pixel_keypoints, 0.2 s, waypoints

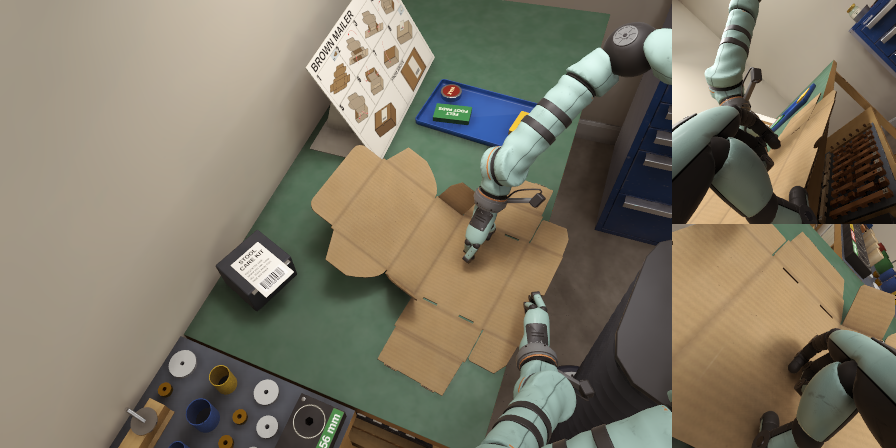R 303 54 1145, 21 50 84, -65 71 -26, 28, tips 13 11 90, 13 67 90, 6 37 62. L 369 178 1022, 17 2 99, 0 100 -2, 28, tips 13 -11 91, 13 -68 92, 5 -37 62. Base. Camera 996, -13 -58 -81

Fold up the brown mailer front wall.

R641499508649525508634554507t500500500i498514505m500500500 L704651525692654522691617522t500501500i499500500m500500500 B500500500
